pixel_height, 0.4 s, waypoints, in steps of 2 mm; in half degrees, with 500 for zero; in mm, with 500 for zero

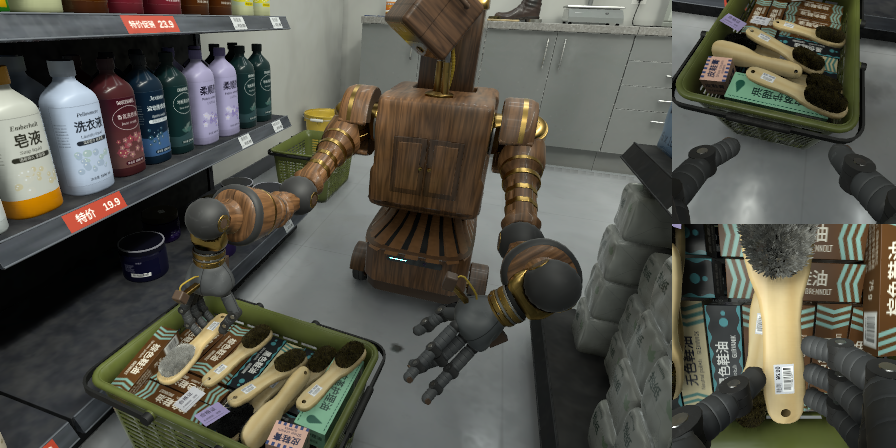R -228 571 696, -4 100 -2, -95 -3 30, 27, tips 0 -23 144, 23 21 146, 0 22 146, -23 21 146. L 158 501 571, -72 67 18, 25 0 97, 68, tips 0 44 145, 23 -100 131, 0 -42 146, -23 -100 131. Camera 880, 1 44 90, 100 -3 0

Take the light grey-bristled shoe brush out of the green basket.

R232331154498451502486t500524490i500487496m500486495r500487496 L419344190500500500501t500500500i500497497m500499500r500497497
